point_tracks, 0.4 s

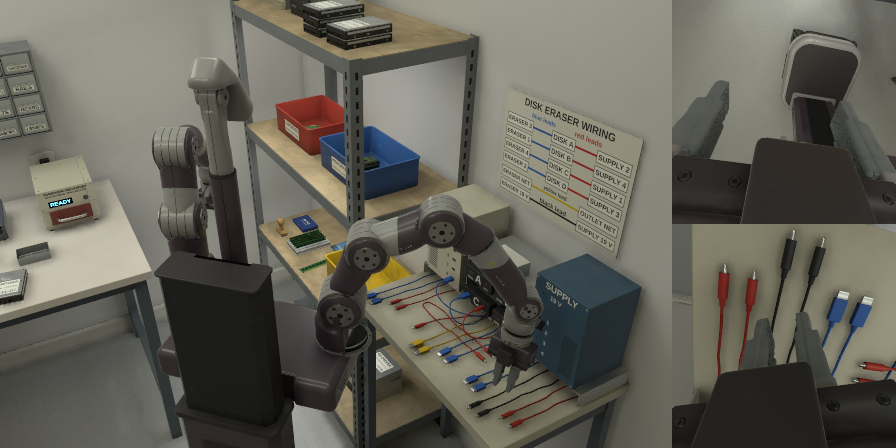R 390 367 1448, -8 89 46, -78 -34 53, 22. L -326 13 1758, 4 86 51, 95 13 -29, 94. Base. Camera 1138, -4 -86 -51
0: (513.9, 339.6, 1.393)
1: (511.3, 385.4, 1.437)
2: (494.6, 376.7, 1.459)
10: (213.4, 189.8, 1.696)
11: (237.5, 230.2, 1.741)
12: (201.2, 224.9, 1.774)
base: (0.000, 0.000, 0.000)

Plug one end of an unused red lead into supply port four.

0: (528.9, 361.6, 1.392)
1: (517.4, 410.4, 1.420)
2: (504.8, 398.4, 1.452)
10: (213.7, 189.7, 1.696)
11: (237.8, 230.2, 1.741)
12: (201.5, 224.8, 1.774)
